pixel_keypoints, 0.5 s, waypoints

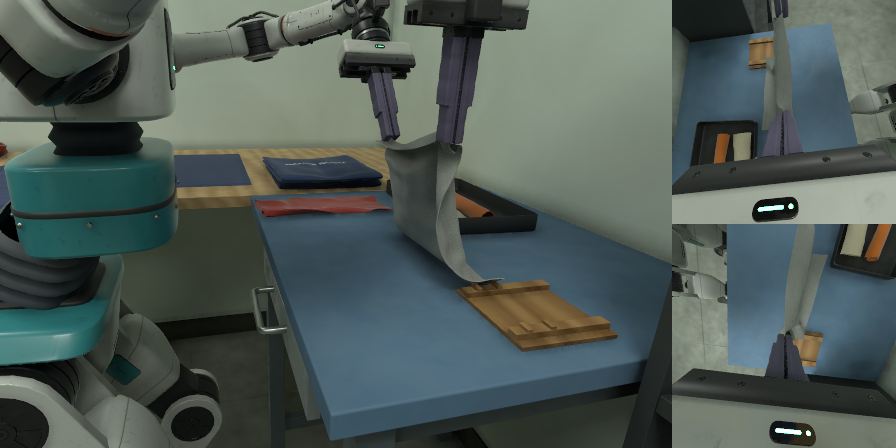R 139 -112 539, -4 93 35, 97 -5 25, 2. L 92 -156 753, 15 96 -23, -95 7 -31, 2. Base. Camera 1087, 3 -95 -31

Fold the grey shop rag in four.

R596227575575374570594374571 L527283553532370555540370552 B500500500
